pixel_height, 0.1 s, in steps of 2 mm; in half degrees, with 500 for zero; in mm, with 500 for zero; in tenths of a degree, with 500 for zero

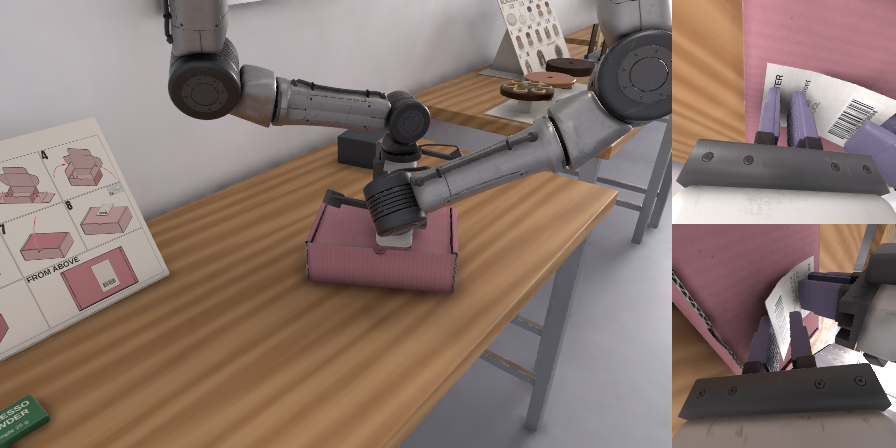R 97 445 782, 12 61 78, 10 -79 61, 15. L 109 459 864, 0 100 1, -16 1 -99, 12. Base. Camera 1351, -1 49 87, 100 1 0

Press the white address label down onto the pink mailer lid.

R396221458 L398209444499500500501 B500500500
